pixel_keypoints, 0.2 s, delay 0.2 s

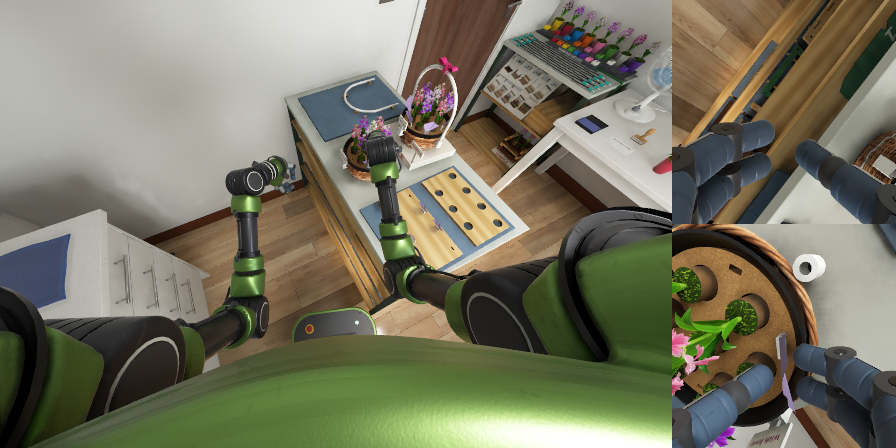R 131 -240 842, 2 12 99, -8 99 -12, 13, tips 0 -15 145, 12 14 146, -12 15 146. L -163 -153 806, 20 9 98, 43 -90 -1, 13, tips 0 16 145, 12 -14 146, -12 -15 146. Base. Camera 804, 0 -45 -89

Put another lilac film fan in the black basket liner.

R542381433538395443535413442t500499500i500500500m500500500 L439419500457427500451443500t500501500i500500500m500500500 B500500500
